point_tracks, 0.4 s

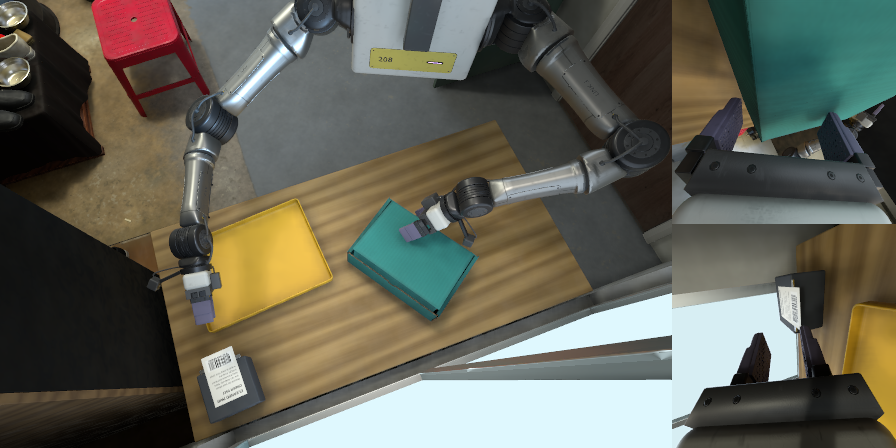R -299 211 968, 18 98 0, -20 3 98, 39. L 201 1 1077, -65 35 68, -52 45 -73, 94. Base. Camera 1111, -2 -35 -94
0: (194.7, 263.6, 0.968)
1: (202.8, 317.6, 0.940)
2: (205.5, 313.0, 0.997)
10: (453.5, 205.5, 0.996)
11: (405.1, 233.8, 1.036)
12: (422.2, 213.8, 1.119)
base: (0.000, 0.000, 0.000)

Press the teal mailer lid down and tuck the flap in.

0: (199.0, 270.6, 0.969)
1: (200.6, 325.9, 0.940)
2: (205.0, 320.0, 0.999)
10: (453.2, 205.7, 0.997)
11: (404.8, 233.7, 1.038)
12: (422.2, 213.6, 1.120)
